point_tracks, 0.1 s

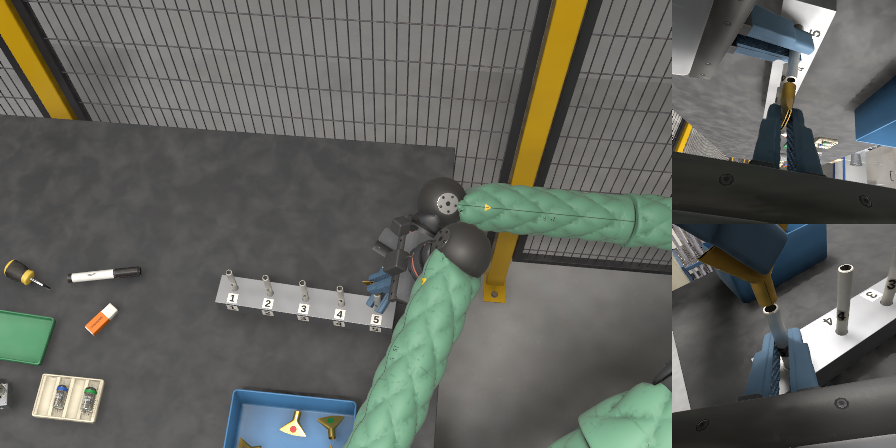R 72 138 1532, -54 84 -1, -81 -51 30, 10. L 67 98 1456, -56 27 78, -18 88 -44, 8. Camera 1496, -5 -45 -89
0: (413.6, 244.1, 1.533)
1: (383.7, 307.2, 1.528)
2: (369.6, 298.0, 1.537)
10: (422.1, 265.5, 1.362)
11: (374.3, 290.4, 1.450)
12: (377.0, 275.1, 1.462)

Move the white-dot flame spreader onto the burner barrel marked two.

0: (413.7, 244.2, 1.534)
1: (390.7, 311.9, 1.523)
2: (362.4, 293.4, 1.541)
10: (417.7, 264.0, 1.360)
11: (370.6, 286.9, 1.449)
12: (372.5, 275.8, 1.458)
